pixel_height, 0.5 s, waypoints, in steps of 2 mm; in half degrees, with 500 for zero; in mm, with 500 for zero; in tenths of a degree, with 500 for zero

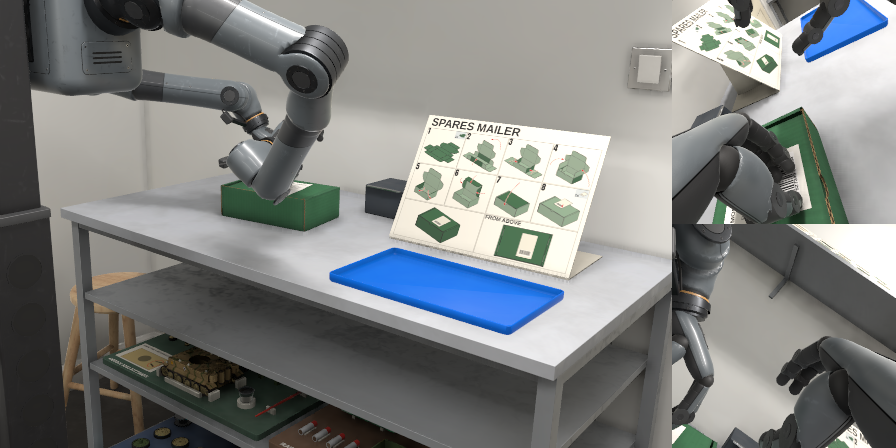R -67 312 1671, 42 52 74, 26 -85 45, 52, tips 17 12 124, 27 81 125, 6 81 125, -16 81 121. L -138 416 1784, -6 100 -5, -96 -5 26, 20, tips 17 -28 124, 25 -65 125, 6 -64 124, -14 -65 121. Base. Camera 1307, 1 28 96, 100 -2 0

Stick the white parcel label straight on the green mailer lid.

R302150497500500500499t500501500i500499500m500500500r500500500 L261165466499500502524t500513500i501486500m500483502r499487500 B500500500
